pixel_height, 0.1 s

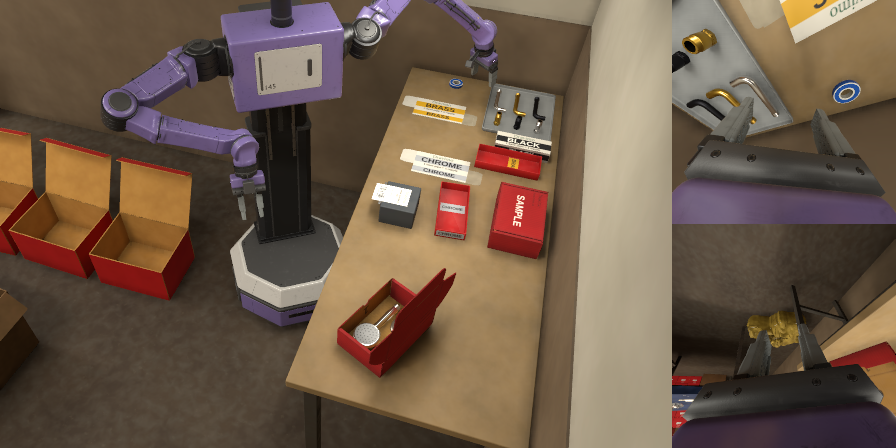R -219 1319 1237, 10 91 -39, 97 0 24, 40. L 584 1319 1958, 20 97 15, -59 0 81, 82. Base. Camera 1440, 2 74 67, 100 -2 0

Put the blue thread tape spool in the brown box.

R251213120500500500500 L483076122500500500500 B480499537
